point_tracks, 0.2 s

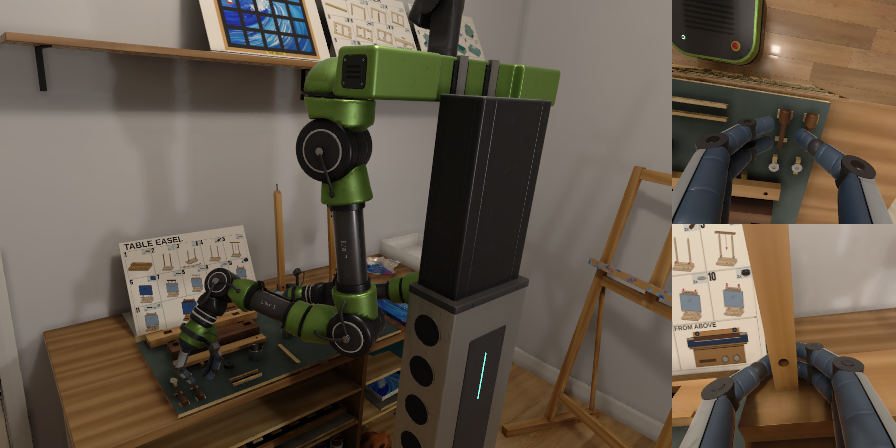R -192 230 1566, -60 1 80, 80 -12 59, 9, tips 0 -13 145, 12 13 146, -12 13 146. L -335 372 1108, -6 95 29, -76 15 -64, 22, tips 0 20 145, 12 -19 146, -12 -19 147. Base. Camera 773, 6 -95 -29
0: (297.8, 293.5, 1.470)
1: (275.7, 290.5, 1.557)
2: (283.0, 288.8, 1.574)
3: (0.000, -0.013, 0.145)
4: (0.012, 0.013, 0.146)
5: (-0.012, 0.013, 0.146)
10: (196.8, 331.6, 1.073)
11: (190.2, 378.1, 1.095)
12: (206.3, 371.9, 1.122)
13: (0.000, 0.020, 0.145)
14: (0.012, -0.019, 0.146)
15: (-0.012, -0.019, 0.147)
base: (0.000, 0.000, 0.000)

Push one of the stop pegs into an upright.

0: (298.0, 294.0, 1.469)
1: (277.1, 290.9, 1.560)
2: (282.1, 289.7, 1.572)
3: (0.000, -0.002, 0.140)
4: (0.012, 0.003, 0.142)
5: (-0.012, 0.002, 0.142)
10: (197.0, 345.0, 1.085)
11: (190.4, 390.8, 1.106)
12: (206.5, 384.3, 1.133)
